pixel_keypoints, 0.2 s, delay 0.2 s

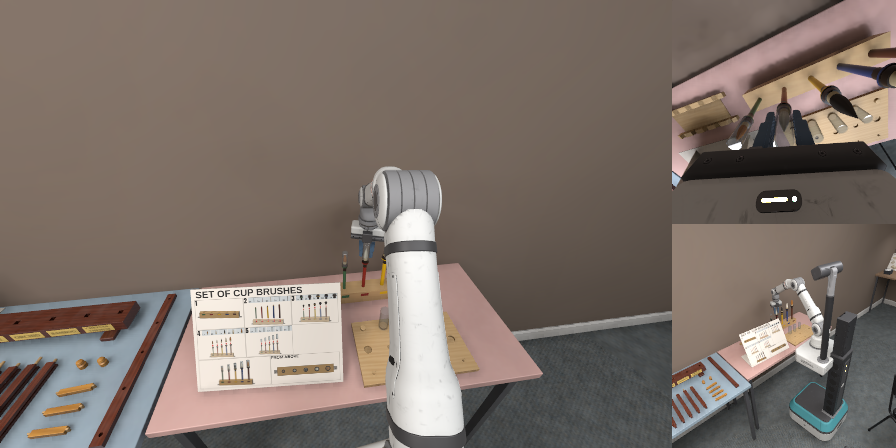R 107 103 912, -1 83 55, 98 10 -14, 25. Base. Camera 819, 0 -83 -56

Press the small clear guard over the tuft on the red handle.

R531502504526544501532545505 B500500500
